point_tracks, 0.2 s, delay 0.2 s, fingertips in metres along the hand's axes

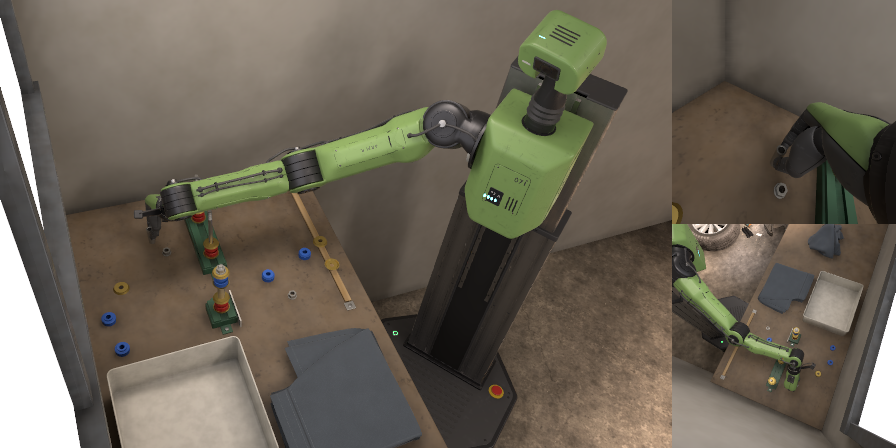R -443 16 1636, -28 71 65, -36 -70 61, 3, tips 16 34 124, 16 60 125, 6 44 66, -10 42 58. Base. Camera 2109, 11 -68 -73
0: (156.9, 193.2, 1.558)
1: (152.1, 233.3, 1.629)
2: (150.3, 226.4, 1.643)
3 thumb: (0.016, 0.034, 0.124)
4 index: (0.016, 0.060, 0.125)
5 middle: (0.006, 0.044, 0.066)
6 ring: (-0.010, 0.042, 0.058)
base: (0.000, 0.000, 0.000)

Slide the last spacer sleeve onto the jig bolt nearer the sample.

0: (148.8, 200.9, 1.465)
1: (147.1, 244.5, 1.533)
2: (143.1, 239.0, 1.544)
3 thumb: (0.016, 0.039, 0.123)
4 index: (0.016, 0.055, 0.124)
6 ring: (-0.010, 0.041, 0.059)
